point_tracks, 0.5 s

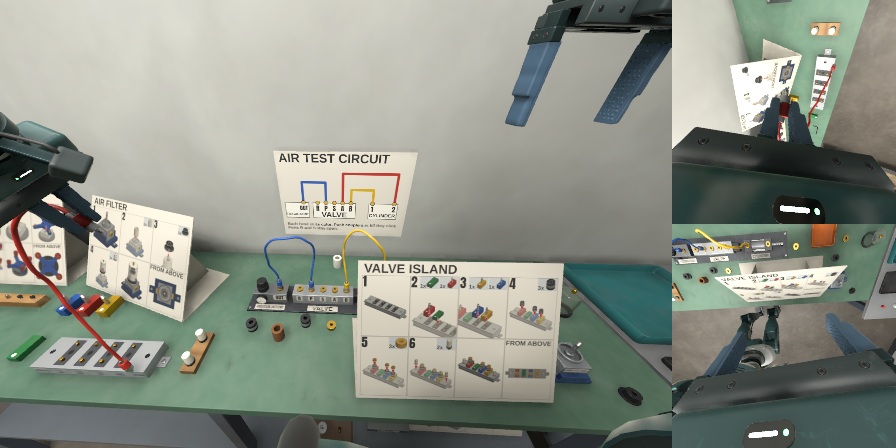R 265 -128 258, 0 83 55, 99 -7 11, 110. L -366 -6 320, -20 51 84, -32 77 -55, 14. Base. Camera 1436, 0 -83 -55
0: (645.5, -44.1, 0.191)
1: (514.2, 112.9, 0.251)
2: (614.0, 110.7, 0.264)
10: (-13.1, 154.7, 0.220)
11: (68.0, 228.1, 0.311)
12: (90.2, 210.2, 0.330)
base: (0.000, 0.000, 0.000)

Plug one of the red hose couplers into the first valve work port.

0: (645.7, -43.7, 0.191)
1: (514.4, 113.0, 0.251)
2: (614.0, 110.9, 0.265)
10: (31.1, 113.1, 0.246)
11: (101.8, 189.1, 0.342)
12: (113.6, 180.5, 0.353)
